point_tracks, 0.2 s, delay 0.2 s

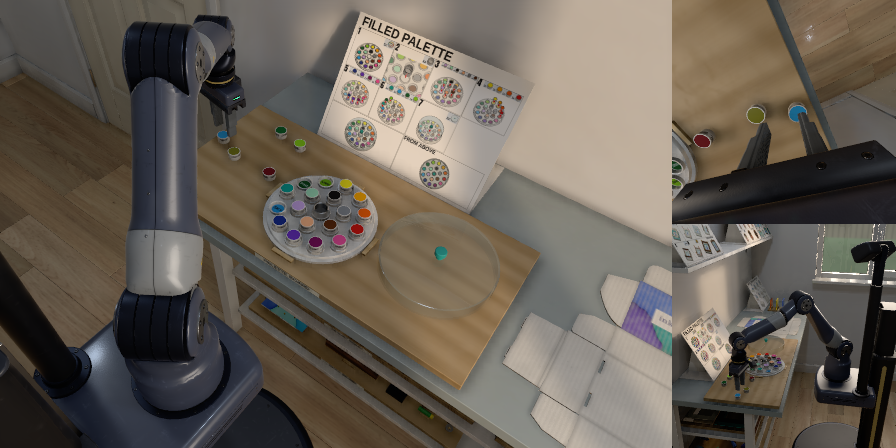R -250 -222 1199, -6 65 76, -70 -57 43, 38. Base. Camera 867, 6 -64 -76
0: (218.3, 79.1, 1.107)
1: (232.0, 130.9, 1.186)
2: (216.2, 118.2, 1.211)
base: (0.000, 0.000, 0.000)

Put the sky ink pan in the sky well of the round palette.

0: (214.3, 80.2, 1.126)
1: (227.8, 131.1, 1.205)
2: (212.5, 118.4, 1.230)
